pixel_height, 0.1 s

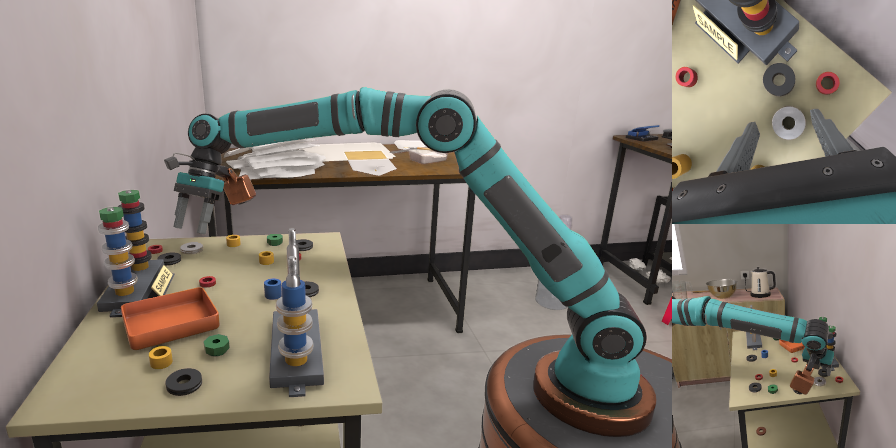R -349 427 1125, -22 90 -38, -87 0 50, 66. Camera 489, 0 35 94, 100 1 0

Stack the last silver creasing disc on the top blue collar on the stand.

R189227057
